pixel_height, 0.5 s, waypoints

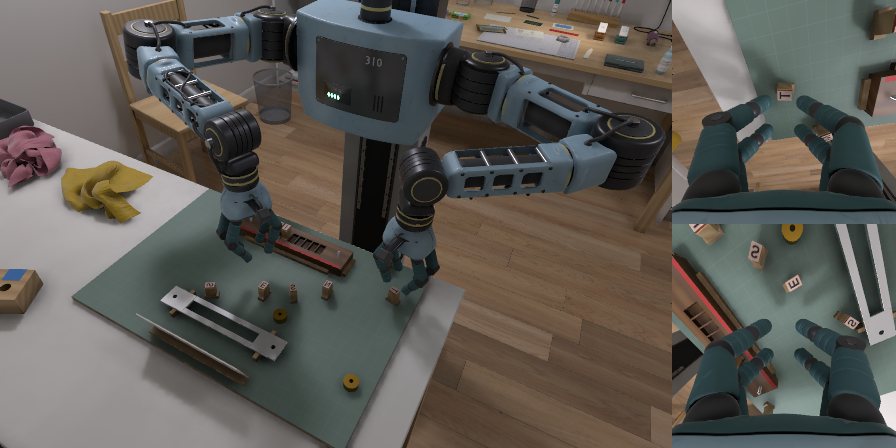R -132 575 580, 7 99 -9, -84 1 -55, 24, tips 19 -20 131, 19 20 131, -19 20 131, -19 -20 131. L 142 595 532, 0 100 0, -77 0 64, 24, tips 19 20 131, 19 -20 131, -19 -20 131, -19 20 131. Base. Camera 659, 2 66 75, 100 -4 0

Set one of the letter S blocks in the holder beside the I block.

R204281068484560495500i500500500m500500500r500500499 L402275063500500500499t500500500i500500500m500500500r500500500 B500500500
